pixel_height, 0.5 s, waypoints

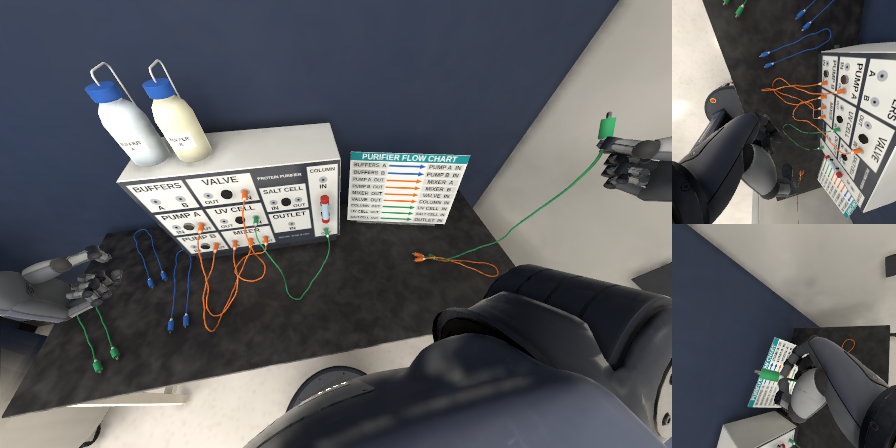R 399 195 310, -57 25 78, 77 49 41, 0, tips 17 35 107, 19 52 108, 7 45 65, -10 42 57, -22 41 52. L -387 357 193, 72 26 64, 26 -96 11, 21, tips 16 -22 107, 17 -72 108, 7 -43 74, -10 -40 66, -21 -39 59. Base. Head -26 52. Camera 763, 0 78 62, 100 0 0

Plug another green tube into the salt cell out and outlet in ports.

R604115605t501505498i501496498m500500500r500500499l500500500 L118263405500500500500t500500500i500500500m500500500r500500500l499500500 B500500500
